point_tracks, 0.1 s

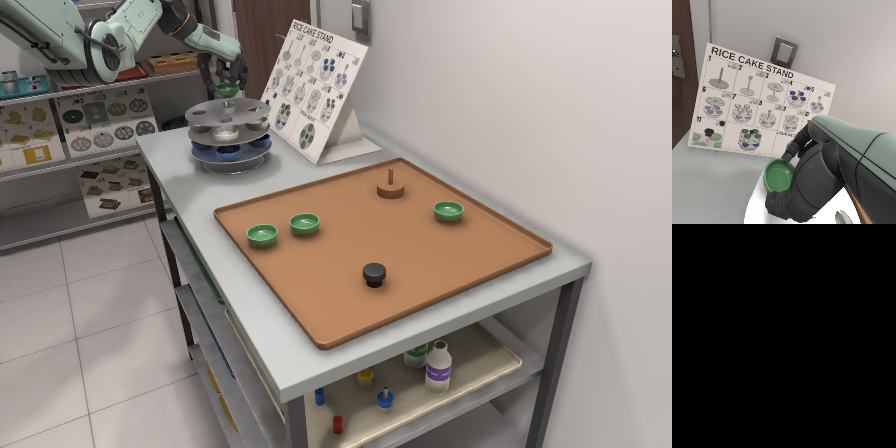R -265 -340 1333, 1 70 72, 99 -9 8, 32, tips 20 20 148, 20 89 150, 8 54 76, -14 51 67. Base. Camera 562, -3 -86 -51
0: (218.7, 37.6, 1.246)
1: (215.7, 84.5, 1.331)
2: (237.3, 83.0, 1.335)
3: (0.020, 0.020, 0.148)
4: (0.020, 0.089, 0.150)
5: (0.008, 0.054, 0.076)
6: (-0.014, 0.051, 0.067)
base: (0.000, 0.000, 0.000)

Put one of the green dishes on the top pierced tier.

0: (219.0, 39.9, 1.249)
1: (219.2, 86.4, 1.334)
2: (234.4, 85.3, 1.337)
3: (0.021, 0.039, 0.146)
4: (0.022, 0.071, 0.147)
5: (0.008, 0.053, 0.076)
